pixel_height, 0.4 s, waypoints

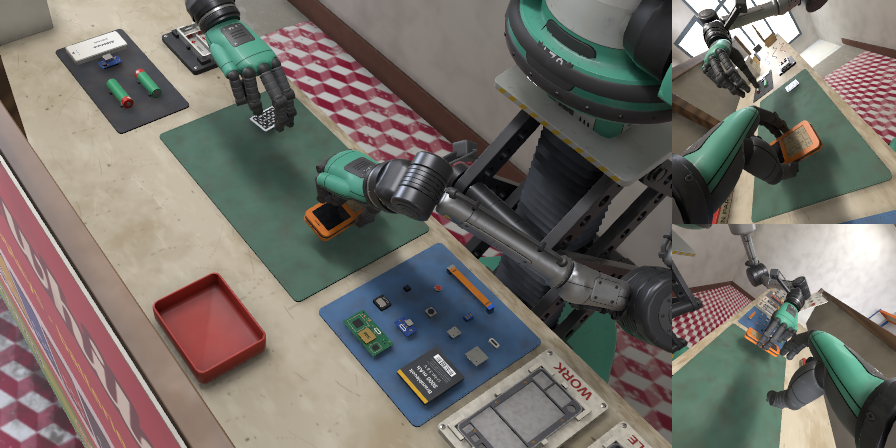R -59 756 875, 22 93 -29, 54 -36 -76, 61, tips 15 9 125, 23 84 125, 7 85 125, -10 40 66, -22 39 60. L 56 828 771, -11 98 18, 62 21 -75, 44, tips 15 -17 124, 24 -76 126, 7 -76 126, -10 -43 56, -22 -42 51. Base. Camera 886, 4 75 66, 100 -5 0

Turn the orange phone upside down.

R258105110528499520501t500500500i500499500m500500500r500500500l501500499 L343211028483499486485t501482497i498508499m500509498r500500500l500500500 B500500500
